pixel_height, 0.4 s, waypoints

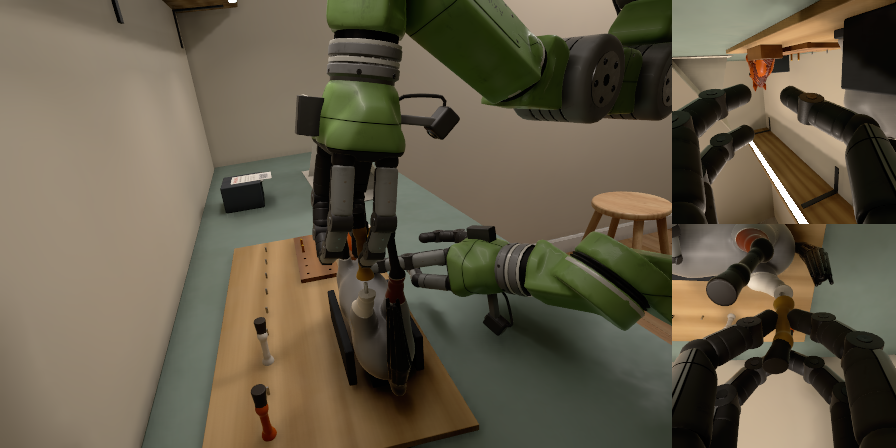R -11 165 333, -20 98 -9, 25 -4 -97, 4, tips 18 -11 146, 18 10 147, -18 5 145, -18 -5 145. L 83 280 520, -62 22 76, -78 -8 -61, 21, tips 18 4 145, 18 -33 147, -18 -33 146, -18 107 125. Base. Camera 359, -5 38 92, 99 12 0

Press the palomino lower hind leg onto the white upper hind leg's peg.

R344255188500500500496t500516493i500476488m500481489r500519489 L414263066505499493501t500500500i500500500m500500500r500499501 B500500500
